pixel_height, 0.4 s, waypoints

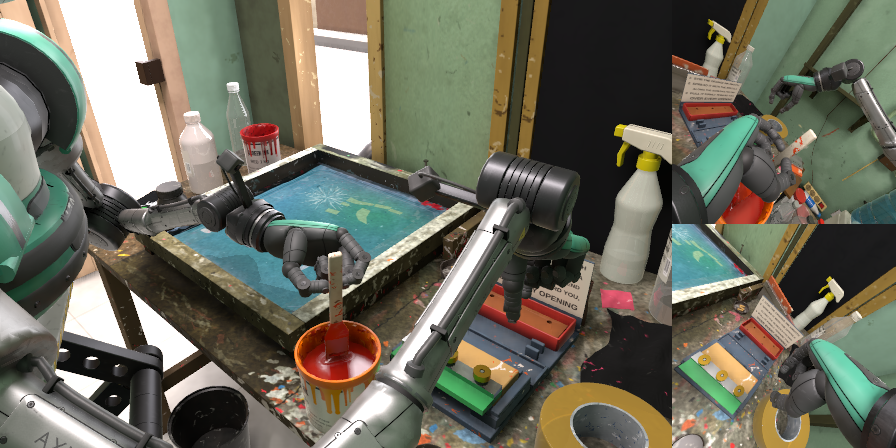R 187 400 481, -1 100 1, 56 0 83, 18, tips 15 23 124, 15 70 126, 6 43 74, -10 40 66, -22 39 59. L -24 383 490, 26 31 -91, -96 4 -26, 4, tips 18 -33 107, 18 -60 108, 7 -45 62, -10 -43 56, -22 -42 51. Base. Camera 597, -3 51 86, 100 7 0

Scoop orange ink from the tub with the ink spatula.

Rt500500500i500500500m500500500r500500500l501500500 L335276236500500500496t501488494i502512493m500501501r500500500l500500500 B500500500
